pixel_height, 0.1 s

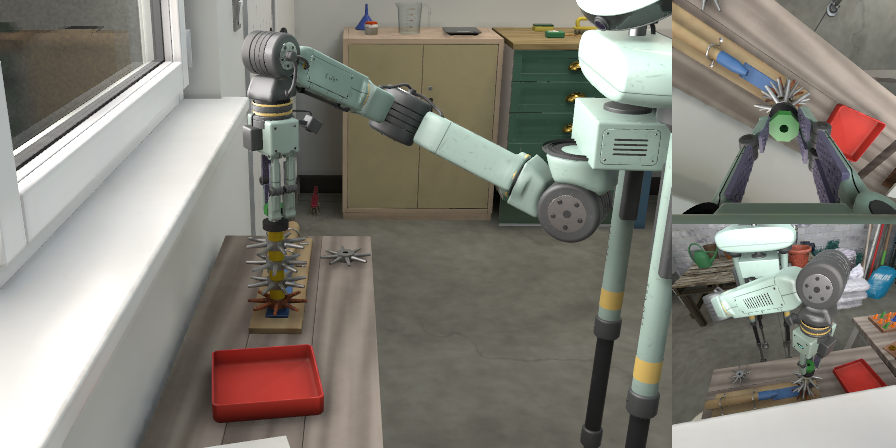R -100 435 1272, 0 100 0, 51 0 -86, 34. Base. Camera 644, 0 35 94, 100 0 0

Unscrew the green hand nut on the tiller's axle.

R274203210500500500510
